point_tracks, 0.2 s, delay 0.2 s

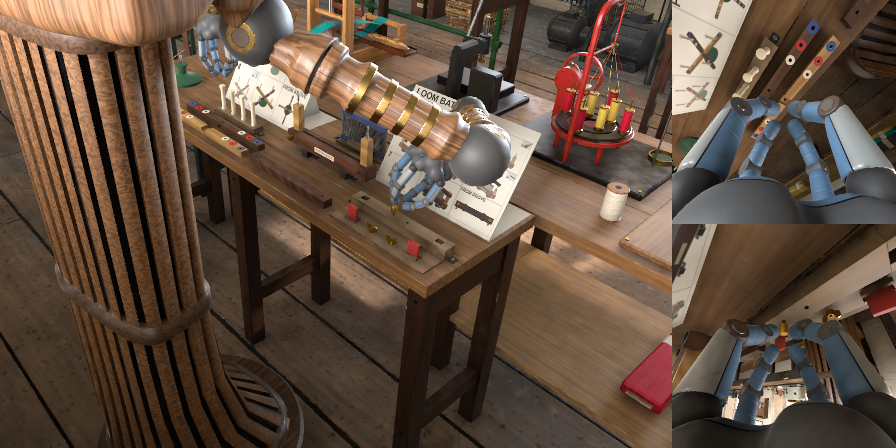R 173 -69 1630, -51 69 51, -64 9 -76, 28, tips 0 -23 179, 23 0 179, 0 24 179, -24 0 179. L -361 -494 1978, -1 82 57, 55 48 -68, 23, tips 0 22 179, 21 0 178, 0 -21 178, -21 0 178. Base. Camera 1821, 1 -82 -57
0: (427.9, 162.9, 1.569)
1: (406.1, 196.2, 1.648)
2: (395.9, 197.2, 1.612)
3: (0.000, -0.023, 0.179)
4: (0.023, 0.000, 0.179)
5: (0.000, 0.024, 0.179)
6: (-0.024, 0.000, 0.179)
10: (218.0, 30.4, 1.909)
11: (224.5, 70.1, 1.963)
12: (218.6, 65.9, 1.992)
13: (0.000, 0.022, 0.179)
14: (0.021, 0.000, 0.178)
15: (0.000, -0.021, 0.178)
16: (-0.021, 0.000, 0.178)
base: (0.000, 0.000, 0.000)

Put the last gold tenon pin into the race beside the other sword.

0: (421.3, 171.9, 1.584)
1: (400.1, 204.5, 1.664)
2: (389.7, 205.7, 1.628)
3: (0.000, -0.024, 0.179)
10: (218.0, 30.4, 1.909)
11: (224.5, 70.1, 1.963)
12: (218.6, 65.9, 1.993)
13: (0.000, 0.022, 0.178)
14: (0.021, 0.000, 0.179)
15: (0.000, -0.022, 0.179)
16: (-0.021, 0.000, 0.179)
